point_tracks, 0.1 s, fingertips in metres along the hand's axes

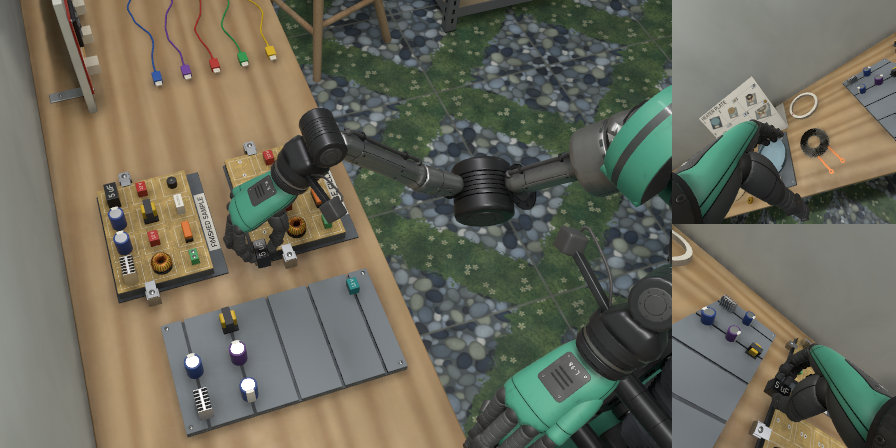R -113 37 1220, -1 58 81, -95 26 -19, 15, tips 16 31 124, 24 62 125, 7 61 125, -10 40 60, -21 40 54. L 196 210 870, -1 59 81, 87 -39 29, 96, tips 15 12 123, 21 -106 124, 4 -106 125, -13 -107 122, -28 -104 102. Base. Camera 1104, 1 -59 -81
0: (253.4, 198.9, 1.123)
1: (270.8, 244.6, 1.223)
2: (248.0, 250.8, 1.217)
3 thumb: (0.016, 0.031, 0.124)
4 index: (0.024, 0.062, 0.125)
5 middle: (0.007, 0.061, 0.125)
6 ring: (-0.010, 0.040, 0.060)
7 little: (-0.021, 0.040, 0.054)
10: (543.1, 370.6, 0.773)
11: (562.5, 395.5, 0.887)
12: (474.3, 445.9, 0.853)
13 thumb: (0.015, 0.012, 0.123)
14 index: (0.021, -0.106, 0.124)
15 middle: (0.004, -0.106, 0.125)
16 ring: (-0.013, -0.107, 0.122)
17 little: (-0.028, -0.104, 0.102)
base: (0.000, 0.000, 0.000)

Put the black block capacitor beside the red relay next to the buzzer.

0: (247.3, 169.0, 1.160)
1: (260.0, 217.0, 1.259)
2: (247.3, 220.3, 1.255)
3 thumb: (0.017, 0.045, 0.120)
4 index: (0.023, 0.055, 0.123)
5 middle: (0.006, 0.053, 0.122)
6 ring: (-0.010, 0.041, 0.058)
7 little: (-0.021, 0.040, 0.053)
10: (542.7, 370.3, 0.773)
11: (562.2, 395.3, 0.887)
12: (474.0, 445.7, 0.854)
